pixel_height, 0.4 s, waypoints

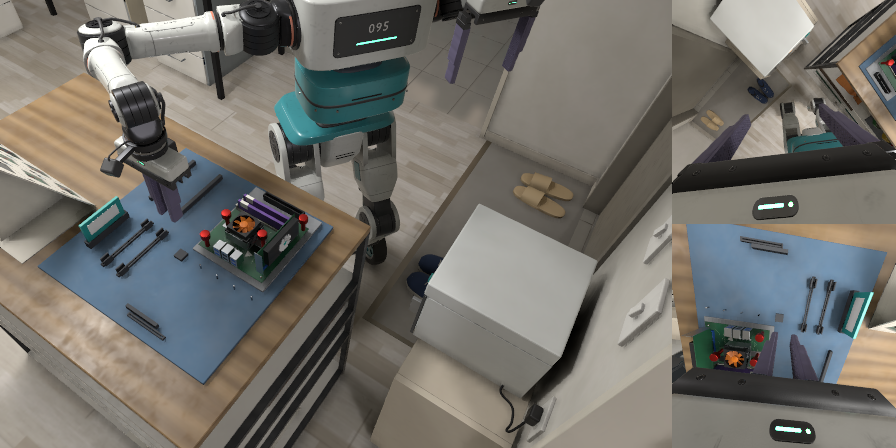R -284 770 631, 1 100 0, -84 0 54, 23. L 326 576 872, 0 100 0, -93 0 -38, 128. Base. Camera 903, 5 78 62, 100 -6 0

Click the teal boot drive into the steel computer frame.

R096198120500500501500 L480068327500500500500 B500500500
